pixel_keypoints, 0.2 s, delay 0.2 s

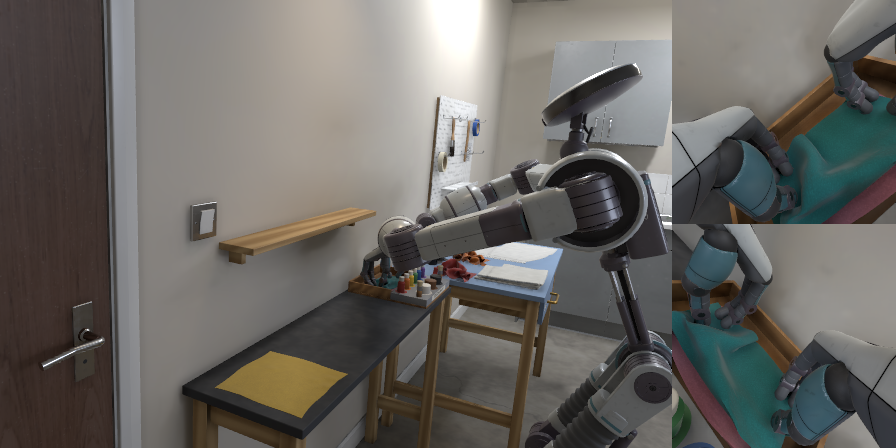R 245 211 2154, -6 98 19, -99 -8 9, 14, tips 21 41 153, 30 75 155, 6 75 154. L 161 233 2007, 1 99 14, 79 8 -60, 14, tips 22 -41 153, 30 -75 154, 6 -75 154. Base. Camera 1437, 6 -98 -19

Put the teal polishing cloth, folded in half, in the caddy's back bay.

R559533500561574500552573501t500500500i500500500m500502501 L538543495542590493533587496t500500500i501499501m499499501 B500500500
